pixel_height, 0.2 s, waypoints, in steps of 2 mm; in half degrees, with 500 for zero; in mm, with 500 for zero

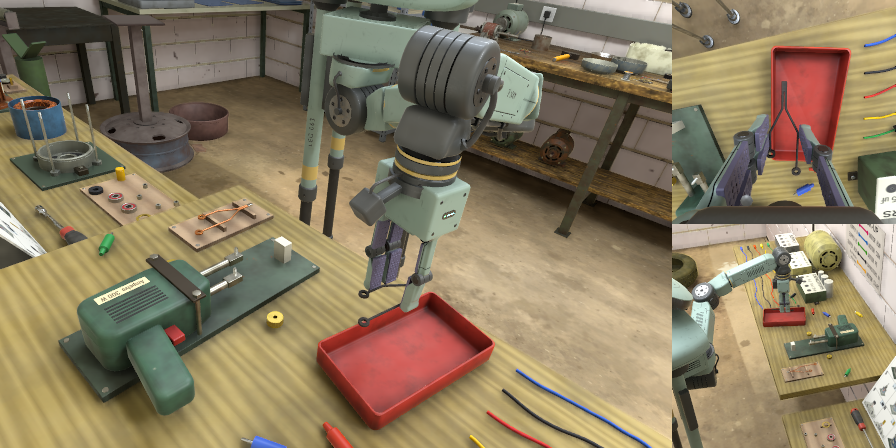R 108 335 411, -1 100 1, 60 1 -80, 37. Camera 1336, 6 53 84, 99 -11 0

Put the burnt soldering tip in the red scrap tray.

R417302495499504499494
